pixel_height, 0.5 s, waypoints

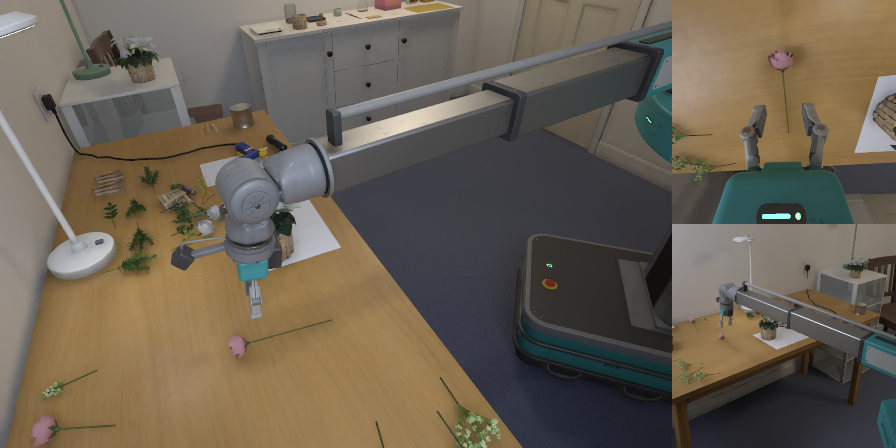R -156 466 419, -14 99 -6, -33 1 94, 40. Camera 576, -4 61 79, 100 6 0

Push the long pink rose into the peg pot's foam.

R254305095500500500500
